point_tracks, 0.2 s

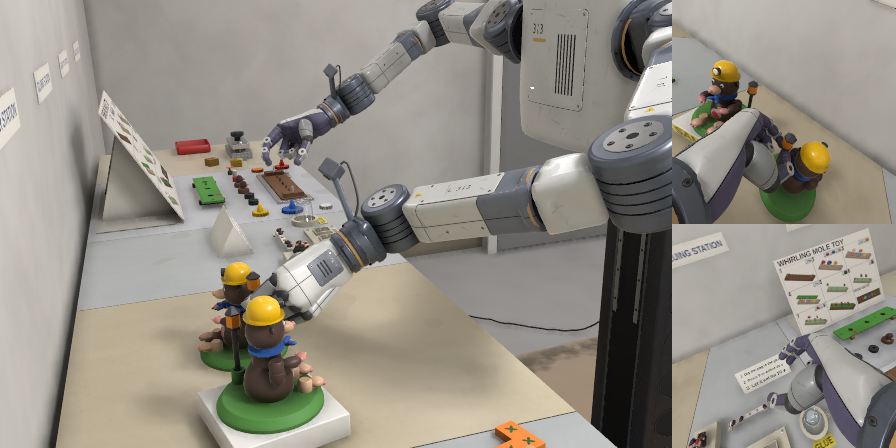R -112 -138 1459, -27 84 -47, -92 -8 38, 54, tips 15 12 124, 24 81 125, 7 82 125, -10 40 66, -22 39 60. L -114 105 926, -73 47 50, 39 -32 86, 0, tips 18 -36 106, 19 -55 107, 7 -44 67, -10 -42 60, -21 -40 55. Base. Camera 470, -4 -95 -31
0: (298.7, 114.0, 1.515)
1: (297.9, 158.5, 1.445)
2: (266.3, 156.8, 1.473)
3: (0.015, 0.012, 0.124)
4: (0.024, 0.081, 0.125)
5: (0.007, 0.082, 0.125)
6: (-0.010, 0.040, 0.066)
7: (-0.022, 0.039, 0.060)
10: (314.1, 262.3, 0.867)
11: (253.5, 298.4, 0.935)
12: (246.1, 304.7, 0.918)
13: (0.018, -0.036, 0.106)
14: (0.019, -0.055, 0.107)
15: (0.007, -0.044, 0.067)
16: (-0.010, -0.042, 0.060)
17: (-0.021, -0.040, 0.055)
base: (0.000, 0.000, 0.000)

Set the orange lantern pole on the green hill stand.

0: (298.7, 113.9, 1.515)
1: (297.9, 158.5, 1.445)
2: (266.3, 156.8, 1.473)
3: (0.015, 0.011, 0.124)
6: (-0.010, 0.040, 0.065)
7: (-0.021, 0.039, 0.060)
10: (315.6, 266.5, 0.868)
11: (253.2, 301.5, 0.935)
12: (245.9, 307.7, 0.918)
13: (0.018, -0.038, 0.105)
14: (0.019, -0.052, 0.106)
15: (0.007, -0.045, 0.066)
17: (-0.021, -0.041, 0.054)
